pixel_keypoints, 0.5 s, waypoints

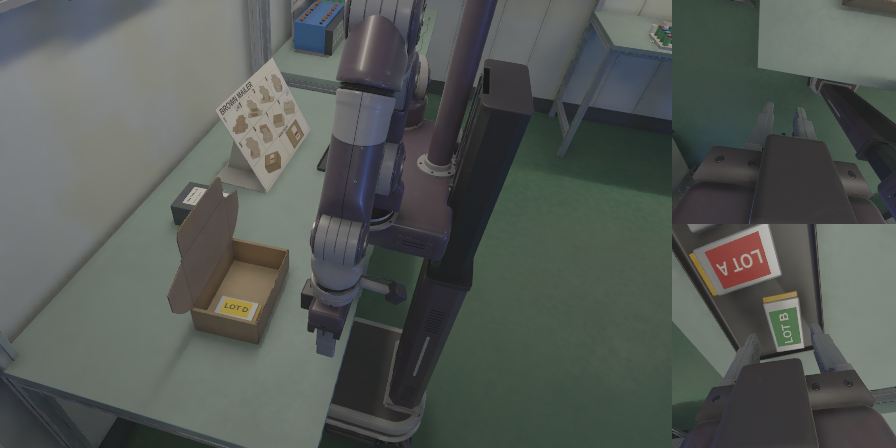R 83 -417 1697, -7 74 67, -94 -28 21, 72. L -11 185 704, -7 75 66, 27 -62 73, 30. Base. Camera 1679, 6 -73 -68

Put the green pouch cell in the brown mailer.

R521311519528357519509350517 L497596501497650500488687500 B500500500
